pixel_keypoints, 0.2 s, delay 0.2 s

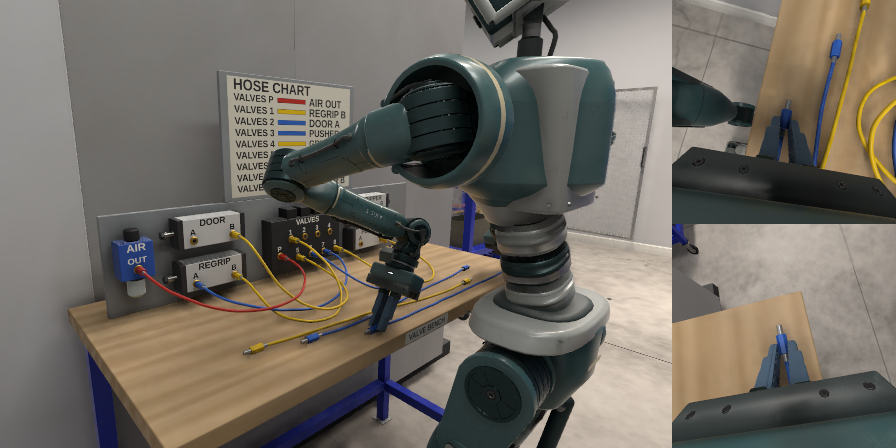R 535 126 1263, 36 78 51, 68 16 -72, 13. L 89 208 857, -37 92 -15, -68 -16 71, 13. Base. Camera 397, 1 -98 -21

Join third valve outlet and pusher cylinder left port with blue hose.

R667496491668540489675543496 L562540495537617492544622502 B500500500
